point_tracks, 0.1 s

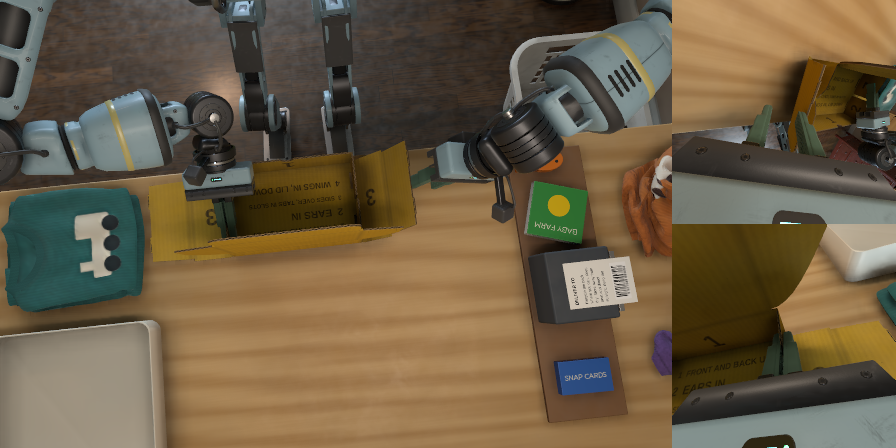R -187 16 901, 9 92 38, -99 10 -2, 2. L 150 -71 851, -48 20 85, -87 1 -49, 34. Base. Camera 942, 0 -15 -99
0: (216.3, 166.5, 0.855)
1: (234.5, 231.7, 0.901)
2: (222.0, 233.0, 0.900)
10: (477.6, 158.1, 0.748)
11: (412.8, 179.8, 0.838)
12: (438.2, 180.8, 0.864)
base: (0.000, 0.000, 0.000)

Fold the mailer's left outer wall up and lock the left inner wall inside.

0: (217.3, 166.9, 0.863)
1: (234.6, 231.7, 0.908)
2: (223.3, 233.0, 0.907)
10: (468.7, 158.9, 0.748)
11: (401.6, 180.3, 0.834)
12: (433.5, 181.5, 0.867)
